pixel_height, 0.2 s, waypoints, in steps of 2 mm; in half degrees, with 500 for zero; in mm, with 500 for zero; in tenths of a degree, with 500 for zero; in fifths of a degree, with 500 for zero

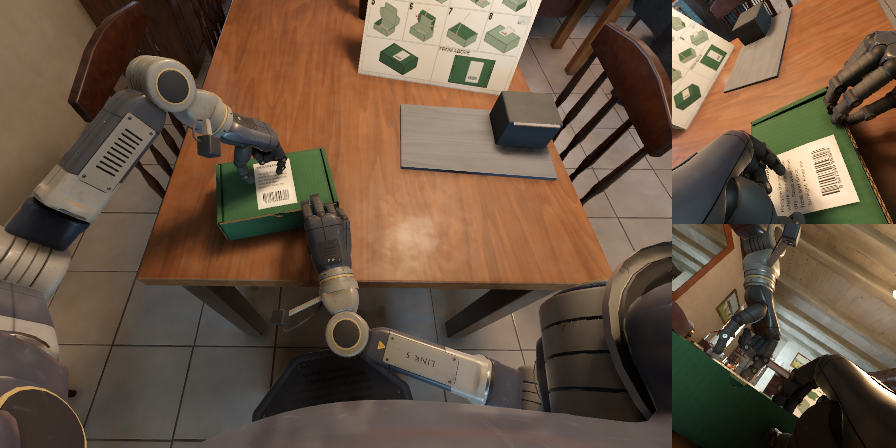R -46 517 319, -19 50 85, -11 -87 49, 21, tips 15 29 124, 24 65 126, 6 65 126, -10 40 66, -21 39 60. L -146 489 393, -8 99 -9, -88 -11 -45, 26, tips 15 -22 125, 14 -81 126, 6 -44 74, -10 -40 66, -21 -39 60. Base. Head -9 60. Camera 1338, 0 87 50, 100 0 0

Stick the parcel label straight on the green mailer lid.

R312213409499500500499t500500500i500499500m500499499r500500500l501500499 L261176422498501502494t500500500i503513499m500500500l501500500 B500500500
